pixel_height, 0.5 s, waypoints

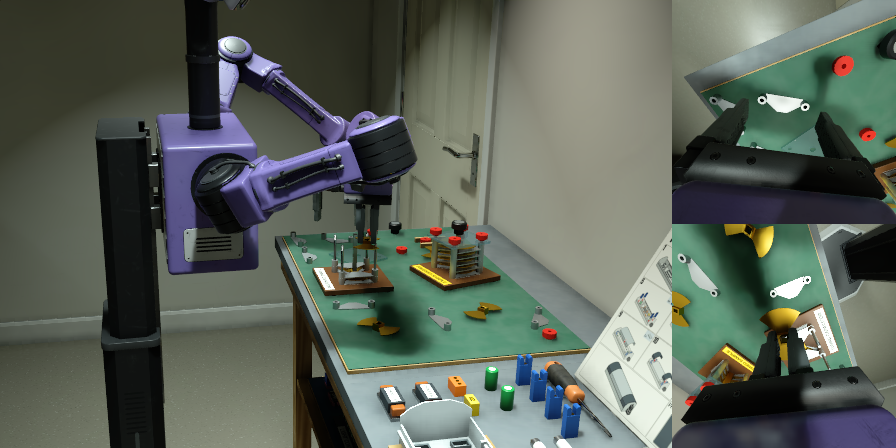R 72 527 1585, 0 100 -2, -100 0 8, 15. L 14 602 1959, 0 100 0, 95 0 -31, 94. Base. Camera 673, 0 30 95, 100 -2 0

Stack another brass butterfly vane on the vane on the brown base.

R355218156501466501493 L337216071500500500500 B500500500
